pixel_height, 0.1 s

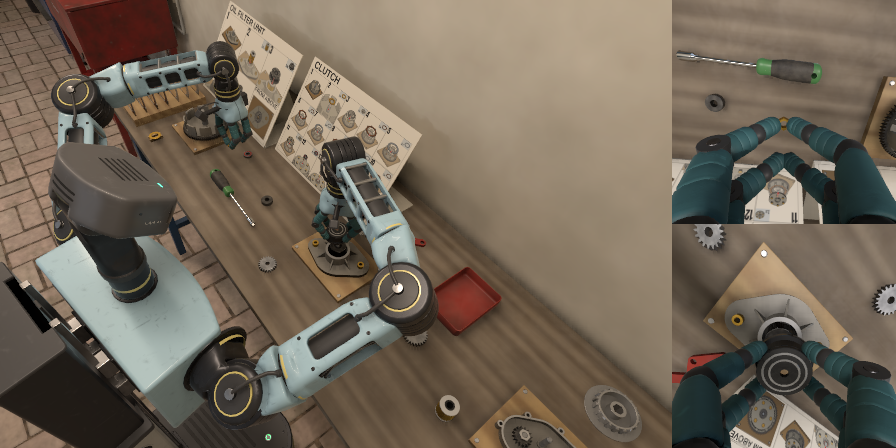R 40 737 605, 0 100 1, -99 0 15, 29, tips 19 -22 130, 19 23 131, -19 23 131, -19 -23 130. L -230 709 880, 0 100 0, -68 0 73, 4, tips 18 10 131, 19 -10 130, -19 -5 130, -19 5 130. Base. Camera 850, 4 76 65, 100 -5 0

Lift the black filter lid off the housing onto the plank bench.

R323212126500500500485t500512497i500481494m500481494r500519494 L235139141500500500497t500485494i500522487m500519489r500480488 B500500500
